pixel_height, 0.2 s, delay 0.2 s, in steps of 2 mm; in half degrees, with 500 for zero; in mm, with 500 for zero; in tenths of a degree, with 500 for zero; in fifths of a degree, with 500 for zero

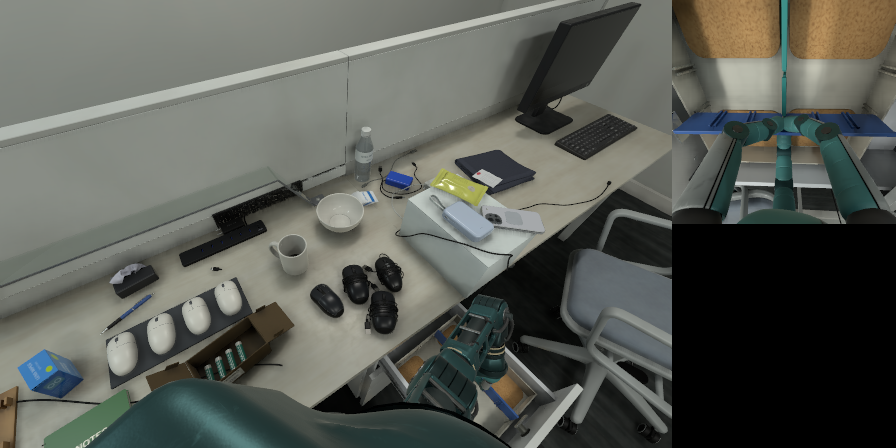R 372 855 210, 8 100 2, -7 -1 100, 1, tips 0 -7 151, 6 3 151, -10 6 153. Base. Head 41 49. Camera 1471, 0 76 65, 100 0 0

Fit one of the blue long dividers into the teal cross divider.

R471370306498500499499t500507496i488493492m516491490 B500500500
